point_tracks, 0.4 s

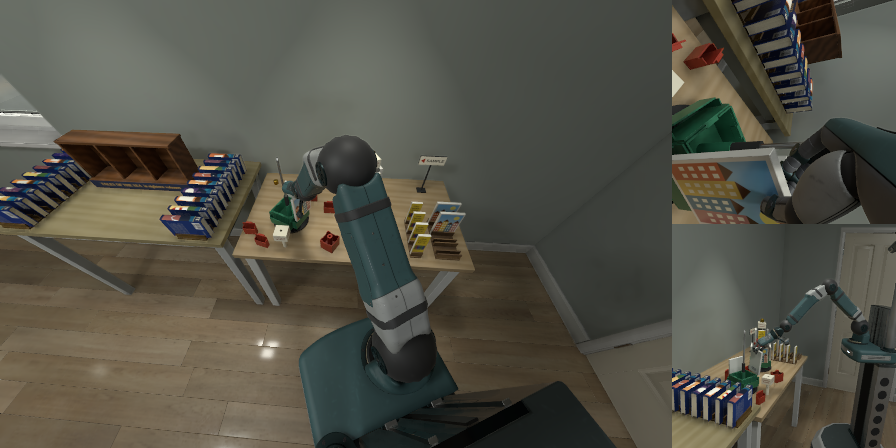R -156 -123 940, 21 11 97, -87 -43 24, 7, tips 16 34 124, 21 56 125, 4 55 125. Base. Head -19 50. Camera 873, 0 -64 -77
0: (285.7, 186.0, 0.823)
1: (300.6, 194.9, 0.936)
2: (295.2, 192.4, 0.943)
3: (0.016, 0.034, 0.124)
4: (0.021, 0.056, 0.125)
5: (0.004, 0.055, 0.125)
base: (0.000, 0.000, 0.000)
head: (-0.327, 0.878)

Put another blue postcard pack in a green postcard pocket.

0: (280.0, 188.0, 0.828)
1: (295.0, 194.5, 0.943)
2: (290.8, 193.0, 0.947)
3: (0.016, 0.048, 0.119)
4: (0.021, 0.048, 0.121)
5: (0.004, 0.049, 0.122)
head: (-0.328, 0.878)
